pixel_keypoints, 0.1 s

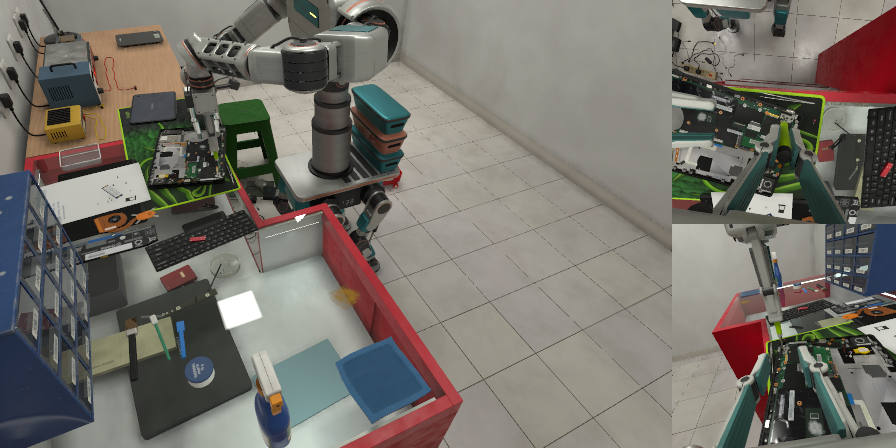R -409 -296 1327, 30 84 -45, -94 19 -29, 42. L -362 -238 1228, -3 74 68, 30 65 -70, 13. Camera 1595, 3 -73 -68

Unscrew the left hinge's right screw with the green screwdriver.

R366321500 L370323500376381504379376496
